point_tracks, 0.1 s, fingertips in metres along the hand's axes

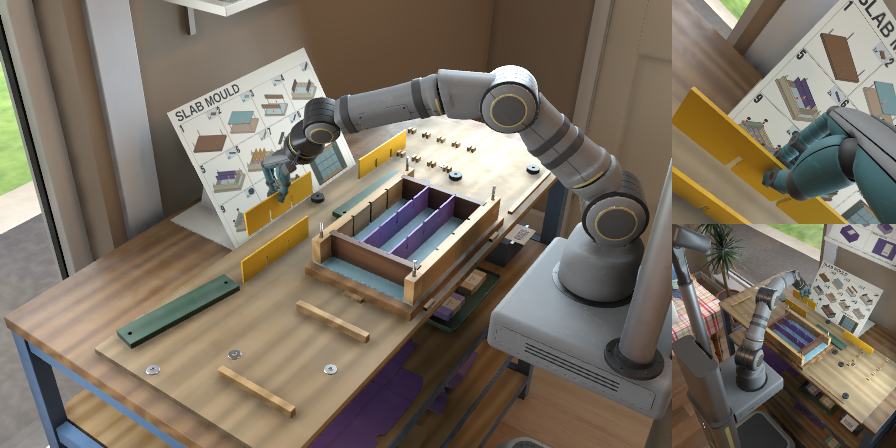R -110 -55 1425, 0 83 56, -75 -37 55, 0, tips 13 32 104, 17 44 106, 3 46 105. Base. Camera 879, -1 -83 -56
0: (274.3, 138.8, 1.358)
1: (281.2, 196.4, 1.420)
2: (273.8, 192.8, 1.431)
3 thumb: (0.013, 0.032, 0.104)
4 index: (0.017, 0.044, 0.106)
5 middle: (0.003, 0.046, 0.105)
base: (0.000, 0.000, 0.000)

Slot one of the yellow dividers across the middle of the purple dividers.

0: (302.2, 135.5, 1.350)
1: (306.7, 194.0, 1.410)
2: (301.5, 189.4, 1.424)
3 thumb: (0.015, 0.041, 0.101)
4 index: (0.017, 0.038, 0.104)
5 middle: (0.003, 0.044, 0.104)
